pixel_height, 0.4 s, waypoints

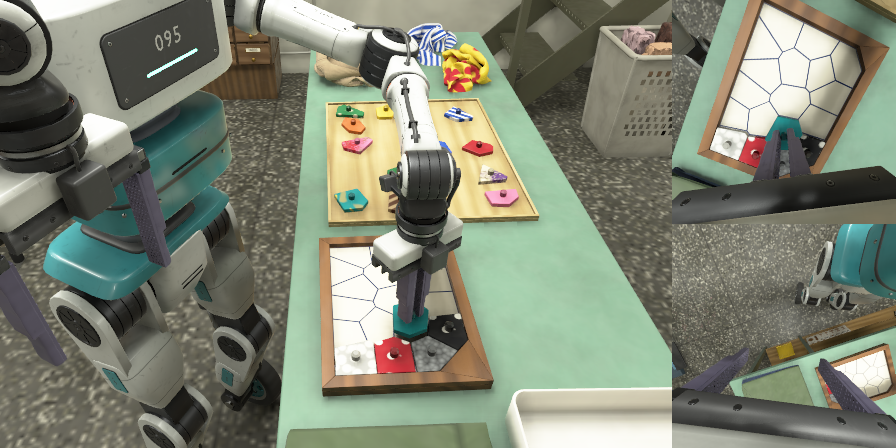R -229 377 347, 0 100 0, 46 0 89, 128. L 107 634 550, 0 100 0, 82 0 57, 13. Base. Camera 687, -1 64 77, 100 2 0

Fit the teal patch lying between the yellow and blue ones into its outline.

R108296310 L410313043500500500487 B500500500
